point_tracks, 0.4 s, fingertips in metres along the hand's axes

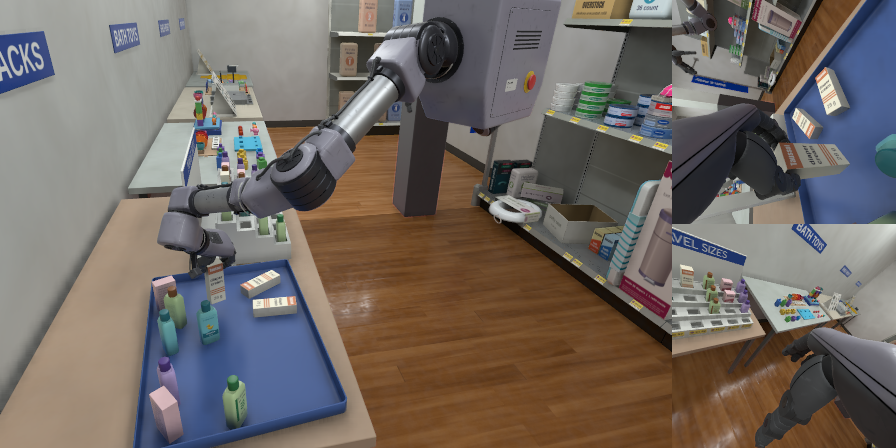R 211 -414 1469, -3 90 44, -70 -34 63, 96, tips 15 -12 123, 26 105 124, 5 106 125, -16 106 122, -40 102 103. L -314 108 1077, -38 53 76, -78 25 -57, 36, tips 15 -20 125, 23 -71 126, 5 -71 125, -11 -40 61, -27 -38 55. Base. Camera 742, 3 -90 -44
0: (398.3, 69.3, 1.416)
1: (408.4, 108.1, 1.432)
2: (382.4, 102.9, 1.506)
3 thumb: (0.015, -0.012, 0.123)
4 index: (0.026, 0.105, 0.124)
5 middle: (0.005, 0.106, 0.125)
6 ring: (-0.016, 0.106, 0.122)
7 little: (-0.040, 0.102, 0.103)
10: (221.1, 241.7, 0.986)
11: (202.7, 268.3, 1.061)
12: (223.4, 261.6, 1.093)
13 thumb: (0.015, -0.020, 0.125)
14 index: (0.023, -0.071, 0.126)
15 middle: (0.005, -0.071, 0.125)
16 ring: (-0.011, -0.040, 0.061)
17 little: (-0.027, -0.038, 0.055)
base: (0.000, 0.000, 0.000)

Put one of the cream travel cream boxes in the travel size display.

0: (398.3, 69.3, 1.416)
1: (408.3, 108.1, 1.432)
2: (382.3, 102.9, 1.506)
10: (241.4, 205.9, 1.062)
11: (221.8, 234.5, 1.130)
12: (234.1, 229.4, 1.159)
13 thumb: (0.016, -0.031, 0.123)
14 index: (0.022, -0.064, 0.124)
15 middle: (0.005, -0.065, 0.123)
16 ring: (-0.011, -0.041, 0.057)
17 little: (-0.027, -0.039, 0.053)
